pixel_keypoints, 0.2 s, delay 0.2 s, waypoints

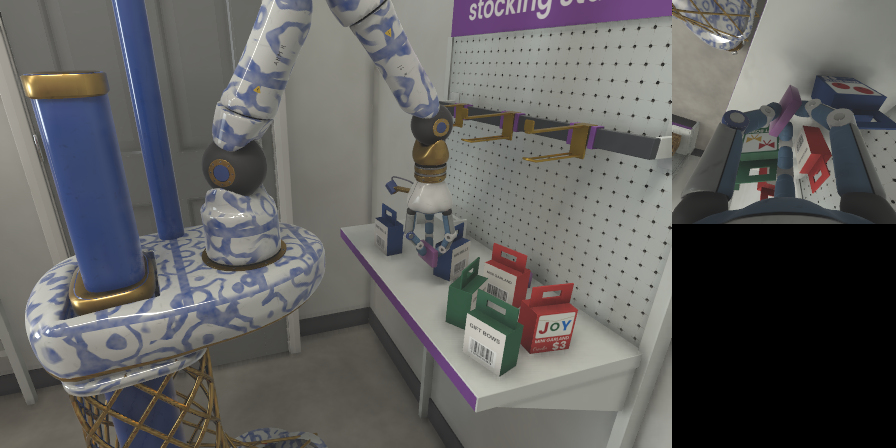R 189 48 836, 7 91 41, 95 -18 24, 17, tips 0 -11 147, 16 11 147, -15 12 147. Base. Camera 461, -2 -93 -38

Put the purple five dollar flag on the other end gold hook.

R599428465591514473602514461t500517491i497489497m505488496 B500500500
